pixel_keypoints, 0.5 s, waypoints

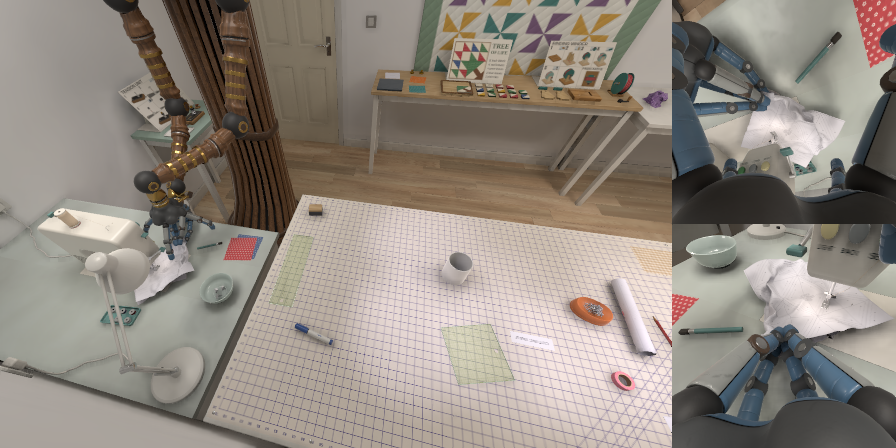R -729 81 1257, 21 94 -28, -73 34 60, 0, tips 0 -9 183, 12 -1 184, -2 8 183, -14 1 182. L -675 37 1176, -2 66 75, 99 -10 11, 195, tips 0 137 159, 138 0 162, 0 -139 162, -138 0 162. Base. Camera 1811, -4 -65 -76

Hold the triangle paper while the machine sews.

R342489500344524500343525500t500515492i477502489m502479489r520499489 L333483499371507499319515500t500501500i500500499m500501500r500500500 B500500500
